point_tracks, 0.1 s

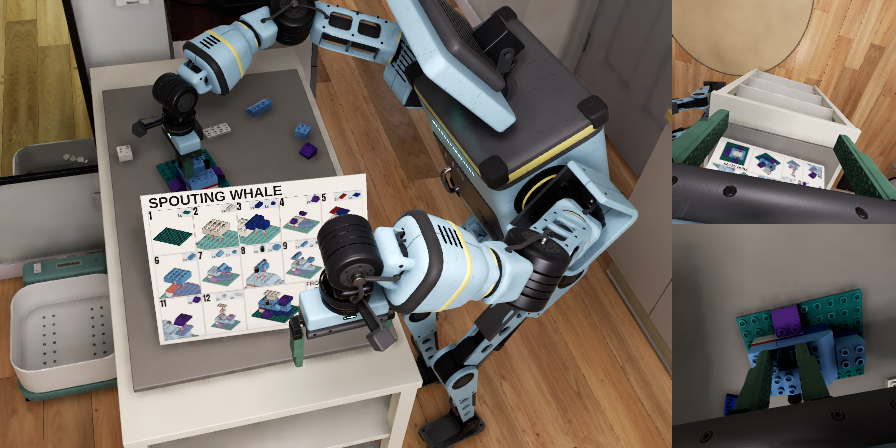R -337 -126 1716, -5 66 75, -50 -66 56, 25. L 4 173 1079, -6 67 74, -95 19 -24, 110. Base. Camera 1296, 6 -67 -74
0: (178.8, 126.2, 1.626)
1: (188.3, 173.1, 1.703)
2: (180.4, 160.5, 1.729)
10: (344.0, 295.1, 0.990)
11: (293.6, 356.6, 1.063)
12: (381.3, 335.7, 1.095)
base: (0.000, 0.000, 0.000)

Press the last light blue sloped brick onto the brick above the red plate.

0: (178.7, 125.9, 1.626)
1: (188.3, 172.9, 1.703)
2: (180.3, 160.4, 1.728)
10: (343.9, 295.1, 0.990)
11: (293.6, 356.6, 1.063)
12: (381.3, 335.7, 1.095)
